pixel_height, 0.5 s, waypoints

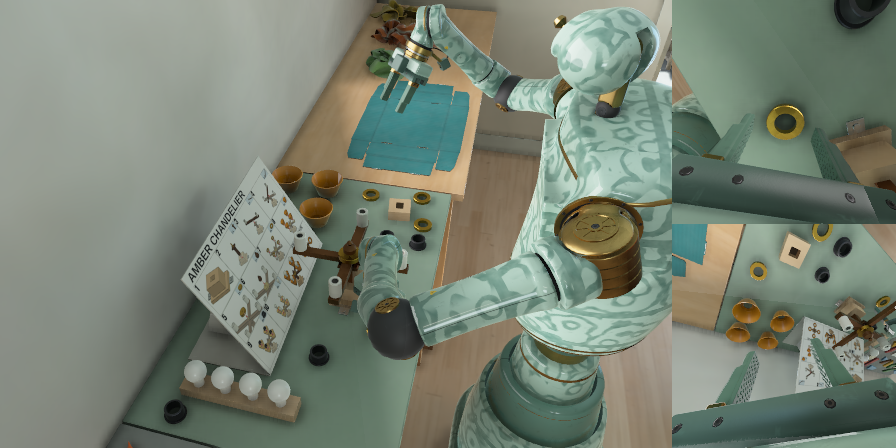R 124 723 1301, -43 88 -22, 46 0 -89, 64. L 67 1011 827, 0 100 0, -68 0 73, 70. Base. Camera 1047, -2 66 76, 100 3 0

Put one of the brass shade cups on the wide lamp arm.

R392101324 L377327015500500500500
